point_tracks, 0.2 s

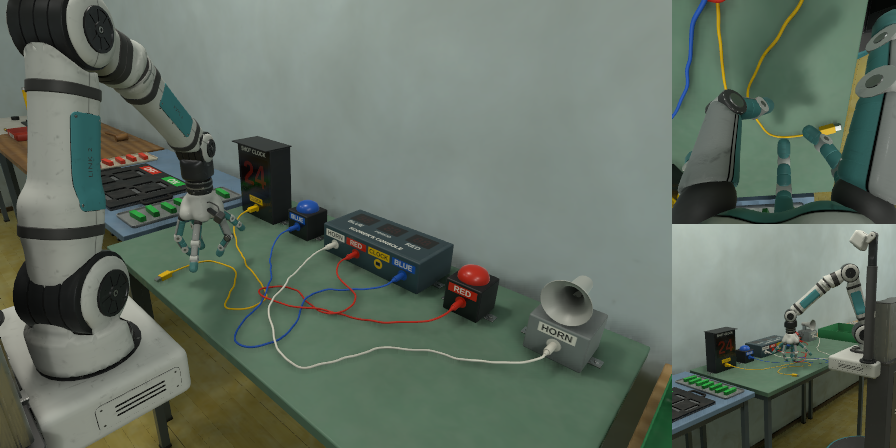R -314 61 1078, -1 92 40, -96 -12 24, 50, tips 0 -33 146, 113 -36 129, 19 27 146, -20 27 146, -113 -37 129. Base. Camera 582, 2 -91 -41
0: (200.4, 202.1, 1.030)
1: (218.7, 250.2, 1.070)
2: (193.0, 246.3, 1.087)
3: (0.000, -0.033, 0.146)
4: (0.113, -0.036, 0.129)
5: (0.019, 0.027, 0.146)
6: (-0.020, 0.027, 0.146)
7: (-0.113, -0.037, 0.129)
base: (0.000, 0.000, 0.000)

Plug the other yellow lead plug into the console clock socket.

0: (194.3, 201.5, 1.034)
1: (214.0, 247.9, 1.082)
2: (185.1, 247.2, 1.082)
4: (0.112, -0.036, 0.129)
7: (-0.112, -0.036, 0.130)
